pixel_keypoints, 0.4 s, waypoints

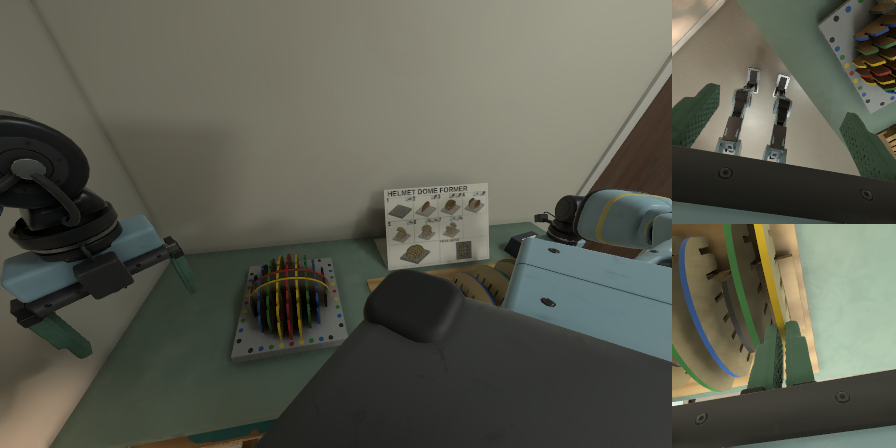R 606 138 671, 1 83 56, 98 -10 14, 5. L -261 118 301, 0 82 57, 66 -43 62, 110. Base. Head -49 34. Camera 625, 0 -83 -56

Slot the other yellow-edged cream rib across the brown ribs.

R759438342726502360731501358 L250525501 B500500500
